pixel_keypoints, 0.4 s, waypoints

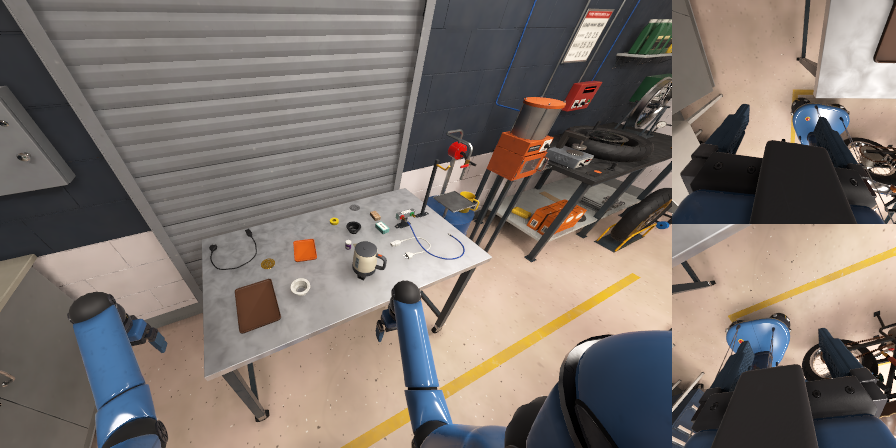R 194 366 811, 0 77 64, 97 -15 18, 94. L -558 366 698, 0 77 64, 97 -15 18, 94. Base. Head -13 40. Camera 1781, 0 -77 -64

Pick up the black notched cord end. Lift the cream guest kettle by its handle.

R562632501540666501572655501 L284656502329679502285693502 B541503465
